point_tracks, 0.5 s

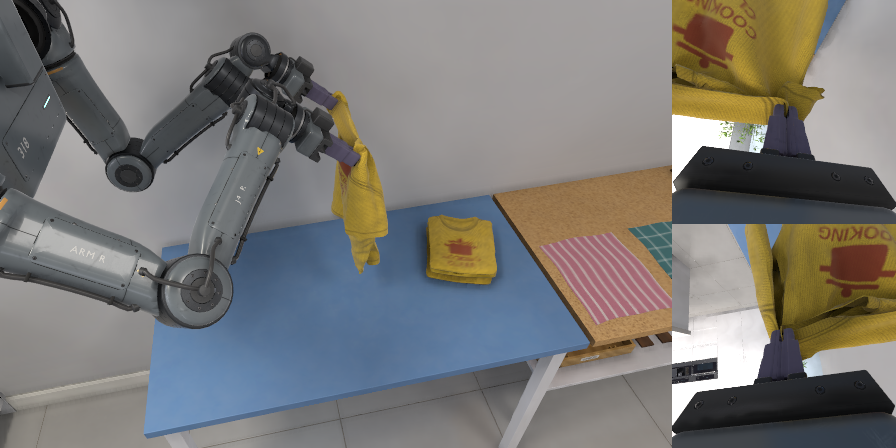R 29 -131 927, 78 35 52, -20 -65 73, 3. L -14 -279 1084, 78 34 53, -19 -67 72, 4. Base. Camera 1895, -4 -73 -68
0: (299.5, 127.1, 0.864)
1: (351.1, 158.7, 0.918)
2: (348.5, 152.2, 0.935)
10: (284.9, 73.3, 1.020)
11: (328.0, 97.6, 1.092)
12: (329.9, 102.8, 1.075)
base: (0.000, 0.000, 0.000)

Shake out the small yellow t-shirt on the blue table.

0: (299.5, 127.2, 0.864)
1: (350.9, 158.4, 0.919)
2: (348.6, 152.6, 0.934)
10: (285.0, 73.5, 1.021)
11: (328.1, 98.1, 1.091)
12: (329.8, 102.6, 1.076)
